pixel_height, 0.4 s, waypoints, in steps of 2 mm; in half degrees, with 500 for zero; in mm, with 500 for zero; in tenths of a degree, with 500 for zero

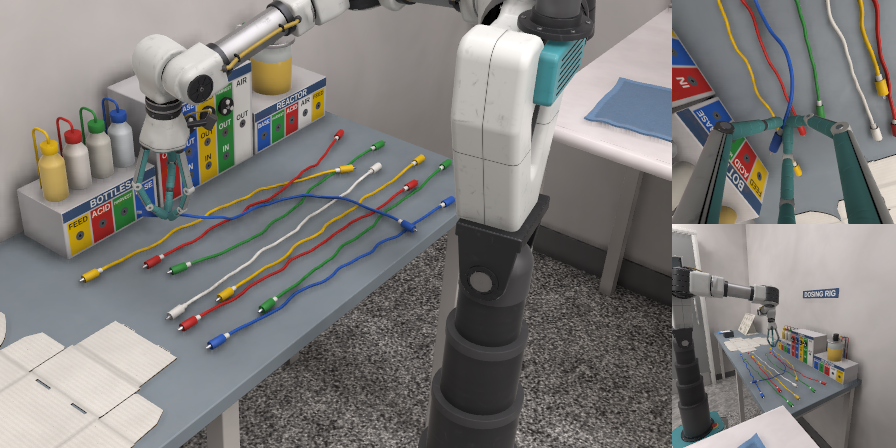R -270 929 1426, -5 100 5, -7 4 -100, 4, tips 0 -8 200, 8 5 200, -1 7 197. Base. Camera 1795, 2 55 83, 100 -3 0

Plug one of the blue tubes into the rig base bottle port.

R175210423499540504496t500509497i491495496m498494500
